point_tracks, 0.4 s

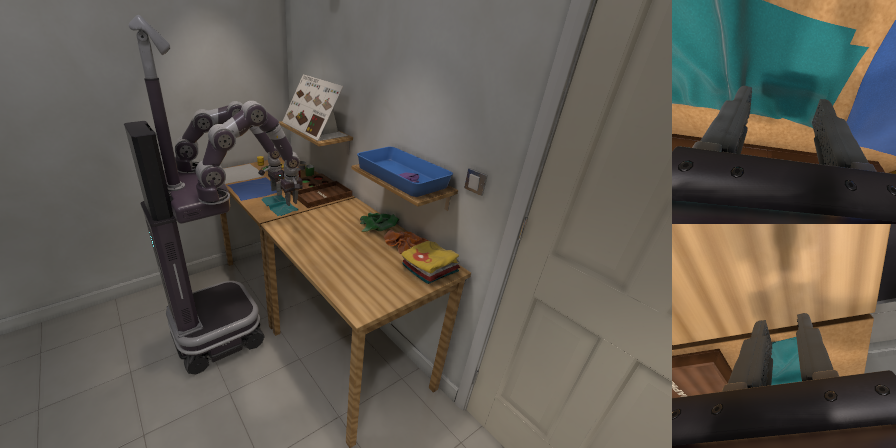R -218 -109 1827, -7 81 58, -84 26 -47, 27. L -330 -184 2071, -2 87 50, -54 -43 72, 60. Base. Camera 951, 2 -86 -50
0: (290.6, 179.1, 1.757)
1: (294.9, 199.5, 1.838)
2: (286.3, 201.8, 1.816)
10: (274.3, 169.6, 2.012)
11: (272.5, 187.3, 2.100)
12: (278.7, 192.5, 2.042)
base: (0.000, 0.000, 0.000)

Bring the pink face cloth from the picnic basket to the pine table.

0: (290.6, 179.1, 1.758)
1: (294.9, 199.6, 1.838)
2: (286.3, 201.8, 1.816)
10: (270.1, 169.4, 2.036)
11: (268.4, 187.0, 2.123)
12: (274.2, 192.0, 2.068)
